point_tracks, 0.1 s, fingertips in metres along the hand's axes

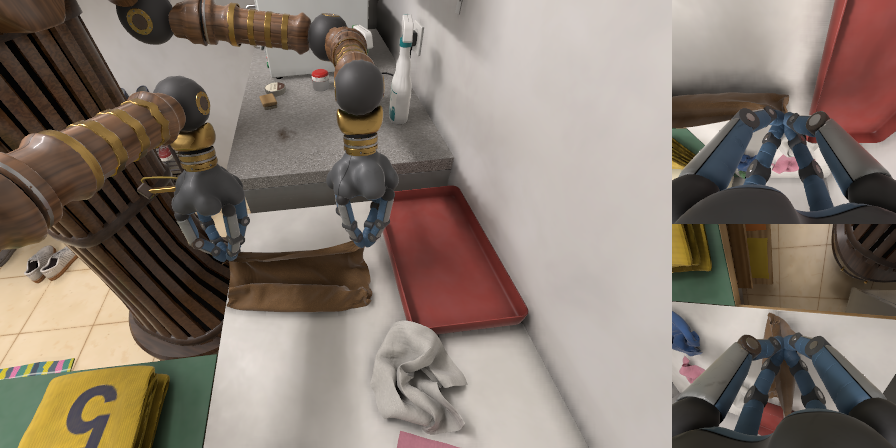R -223 54 632, 7 86 50, 65 -42 63, 3, tips 0 -10 179, 10 -1 180, -2 12 179, -11 2 180. L 57 26 639, 7 86 50, 65 -42 63, 0, tips 0 10 179, 13 1 178, 1 -8 181, -9 0 181. Base. Camera 1419, -5 -68 -74
0: (209.2, 196.2, 0.572)
1: (220.3, 252.4, 0.624)
2: (230.0, 247.1, 0.639)
3 thumb: (0.000, -0.010, 0.179)
4 index: (0.010, -0.001, 0.180)
5 middle: (-0.002, 0.012, 0.179)
6 ring: (-0.011, 0.002, 0.180)
10: (360.9, 181.4, 0.579)
11: (365.6, 233.5, 0.645)
12: (359.8, 237.8, 0.632)
13 thumb: (0.000, 0.010, 0.179)
14 index: (0.013, 0.001, 0.178)
15 middle: (0.001, -0.008, 0.181)
16 ring: (-0.009, 0.000, 0.181)
base: (0.000, 0.000, 0.000)

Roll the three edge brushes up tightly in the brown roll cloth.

0: (210.1, 195.2, 0.574)
1: (221.5, 251.1, 0.627)
2: (230.1, 246.6, 0.640)
3 thumb: (0.000, 0.011, 0.165)
4 index: (-0.021, 0.000, 0.157)
5 middle: (0.000, -0.017, 0.159)
6 ring: (0.021, 0.000, 0.157)
10: (360.9, 180.3, 0.582)
11: (365.3, 232.5, 0.647)
12: (359.6, 236.8, 0.635)
13 thumb: (0.000, -0.012, 0.165)
14 index: (-0.015, 0.000, 0.159)
15 middle: (0.000, 0.027, 0.157)
16 ring: (0.024, 0.000, 0.157)
